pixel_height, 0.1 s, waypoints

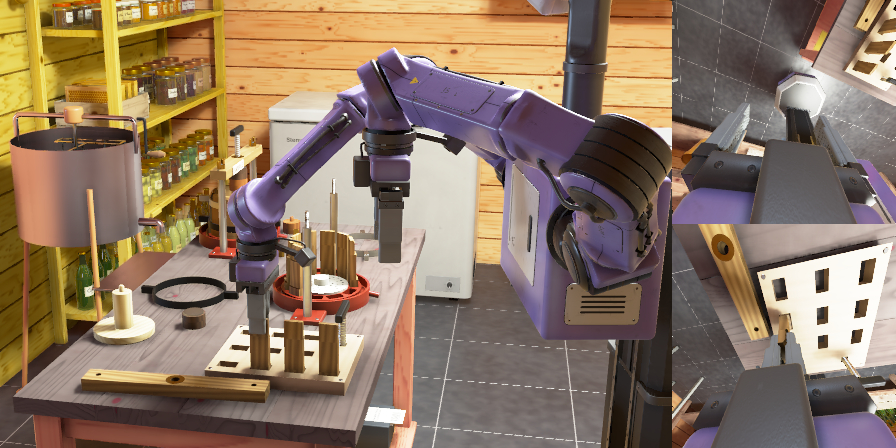R -129 606 1441, 0 100 0, 19 0 98, 10. L 69 371 1169, 0 100 0, -1 0 100, 94. Base. Camera 712, 0 28 96, 100 0 0

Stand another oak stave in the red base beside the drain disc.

R258315121500500500490 L386240341 B500500500
